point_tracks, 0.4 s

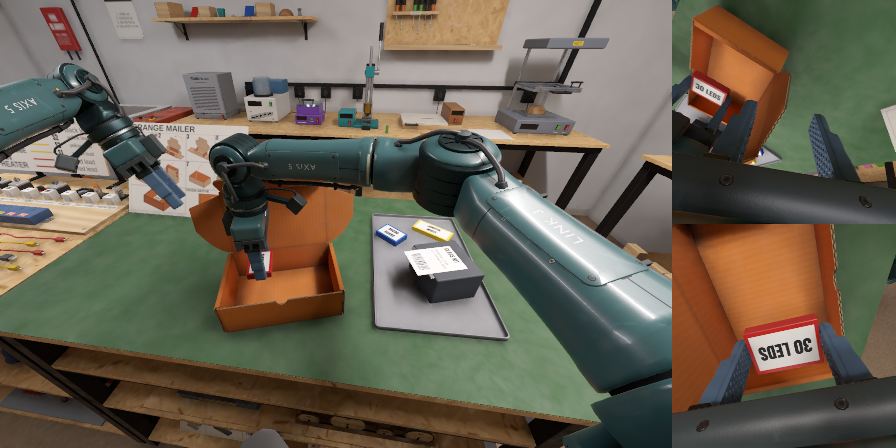R -146 72 496, 1 82 57, 16 56 -81, 63. L -321 -54 504, 41 73 54, -42 -37 83, 50. Base. Camera 471, 0 -82 -58
0: (248.5, 207.5, 0.428)
1: (262.6, 246.2, 0.530)
2: (259.0, 274.9, 0.463)
10: (123.0, 142.1, 0.439)
11: (176.8, 191.6, 0.533)
12: (173.2, 201.6, 0.475)
base: (0.000, 0.000, 0.000)

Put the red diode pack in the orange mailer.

0: (231.1, 218.5, 0.438)
1: (247.2, 255.7, 0.536)
2: (243.1, 281.0, 0.478)
10: (123.0, 142.0, 0.439)
11: (176.8, 191.6, 0.533)
12: (173.3, 201.5, 0.475)
